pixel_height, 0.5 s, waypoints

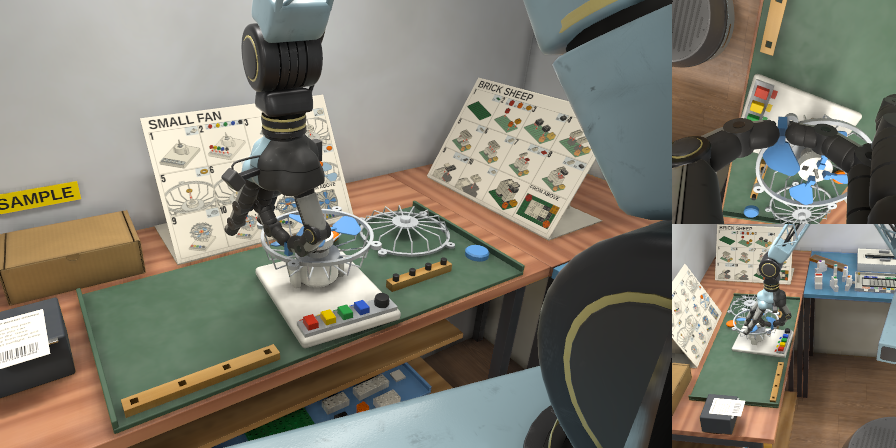R -67 394 684, 0 100 3, -70 -2 71, 5, tips 0 -17 158, 30 105 172, 0 12 160, -30 101 174. Camera 566, 1 46 89, 100 -1 0

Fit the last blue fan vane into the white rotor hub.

R302230171501582499495t500502499i500506495m500496498r500500500
